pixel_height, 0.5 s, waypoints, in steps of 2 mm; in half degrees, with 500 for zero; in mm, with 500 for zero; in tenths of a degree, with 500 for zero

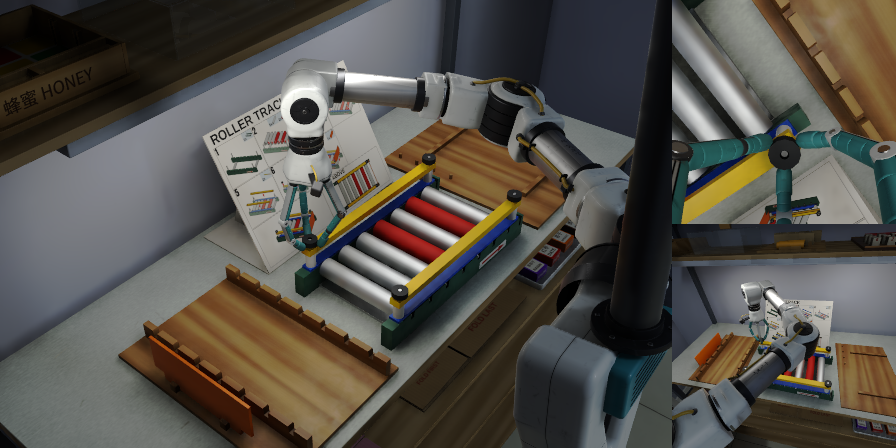R -56 876 1095, 0 100 0, -96 0 29, 26, tips 0 -19 199, 18 9 199, -17 10 199. Base. Camera 1815, -1 61 79, 100 1 0

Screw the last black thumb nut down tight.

R309239469500636500483t500507498i489496497m508495498 B500500500
